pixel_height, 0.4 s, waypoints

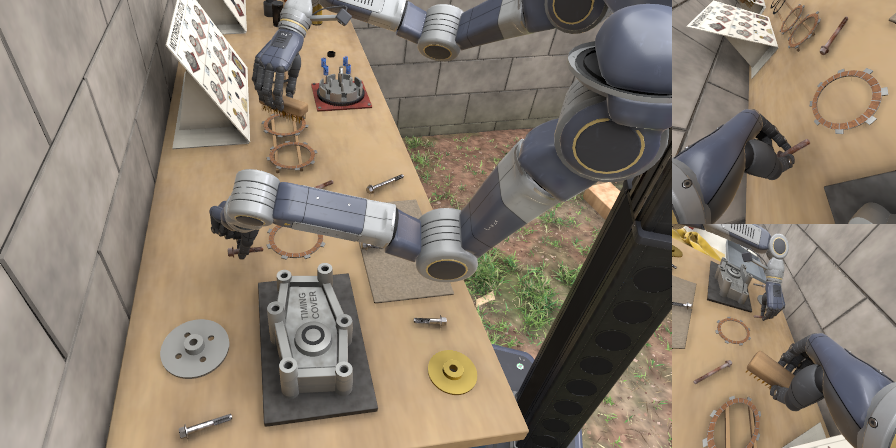R -107 530 948, -7 99 -14, -44 -15 -88, 26, tips 16 24 125, 22 66 126, 4 65 126, -12 64 122, -28 61 109. L -170 669 648, -17 98 -6, 32 0 -95, 0, tips 15 -36 124, 17 -56 126, 6 -44 66, -10 -40 59, -21 -40 54. Base. Camera 718, 1 68 73, 100 -1 0

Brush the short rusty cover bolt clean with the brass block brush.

R283095193500500500485t501532489i499483494m500492497r500495499l500500500 L276220047500469500501t502488496i501512496m500499497r499499498l500499498 B500500500
